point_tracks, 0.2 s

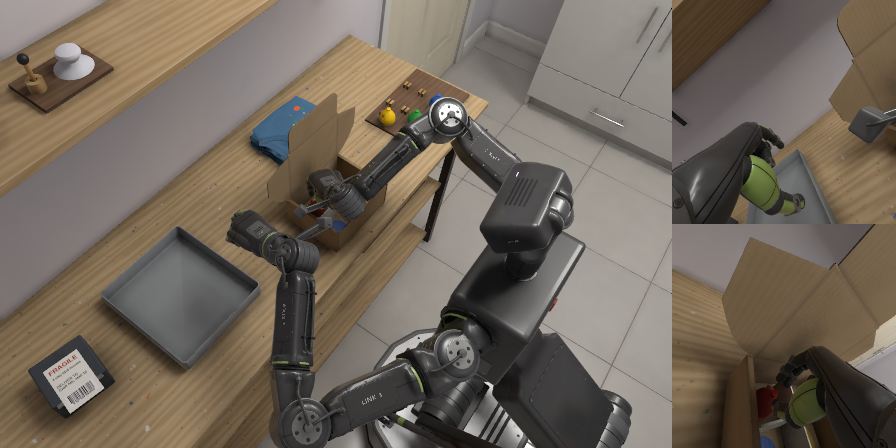R -47 -65 1429, -12 36 92, -34 -89 30, 23, tips 15 28 124, 23 66 125, 6 66 125, -10 40 66, -22 39 59. L -192 28 1215, -33 28 90, 64 77 -1, 49, tips 15 -3 124, 15 -90 125, 6 -43 74, -10 -40 66, -22 -39 60. Base. Camera 2015, 3 -57 -82
0: (320.9, 176.9, 1.318)
1: (319.3, 204.9, 1.422)
2: (313.6, 190.0, 1.435)
3: (0.015, 0.028, 0.124)
4: (0.023, 0.066, 0.125)
5: (0.006, 0.066, 0.125)
6: (-0.010, 0.040, 0.066)
7: (-0.022, 0.039, 0.059)
10: (258.1, 220.2, 1.107)
11: (257.0, 248.1, 1.215)
12: (236.9, 223.9, 1.216)
13: (0.015, -0.003, 0.124)
14: (0.015, -0.090, 0.125)
15: (0.006, -0.043, 0.074)
16: (-0.010, -0.040, 0.066)
17: (-0.022, -0.039, 0.060)
base: (0.000, 0.000, 0.000)

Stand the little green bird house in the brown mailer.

0: (330.4, 166.2, 1.316)
1: (328.2, 195.3, 1.420)
2: (322.7, 180.4, 1.433)
4: (0.023, 0.067, 0.125)
7: (-0.021, 0.039, 0.059)
10: (258.3, 220.1, 1.107)
11: (257.1, 248.0, 1.215)
12: (237.0, 223.8, 1.216)
14: (0.015, -0.090, 0.126)
15: (0.006, -0.044, 0.074)
17: (-0.021, -0.039, 0.059)
